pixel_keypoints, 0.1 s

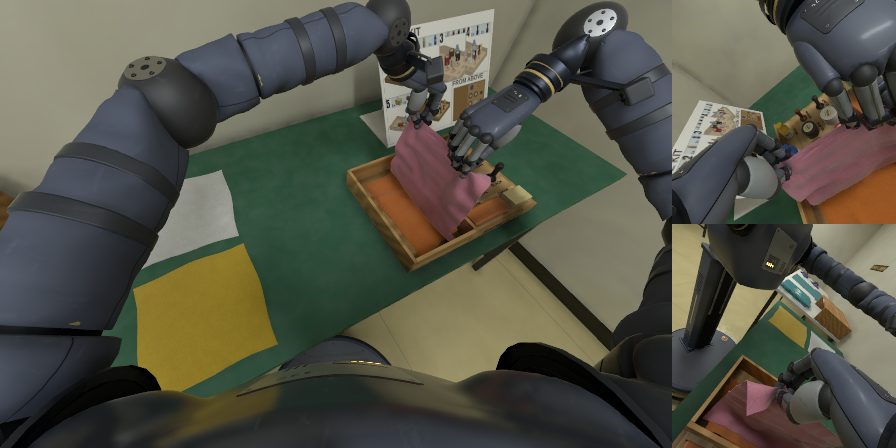R 248 -106 450, -10 58 81, -89 31 -34, 0, tips 18 48 121, 23 59 126, 5 53 124, -13 50 122, -28 52 109. L 179 -219 528, 4 52 85, -89 40 -21, 0, tips 16 -49 120, 23 -58 126, 4 -55 125, -13 -49 122, -27 -51 110. Base. Head -3 57. Camera 525, 0 -54 -84

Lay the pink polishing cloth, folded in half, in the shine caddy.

R661335516625422514618427515t503531480i497473487m500491495r500500500l500500500 L588275515570362512577358512t505470479i496527487m501512494r500500500l500499500 B500500500 E499499
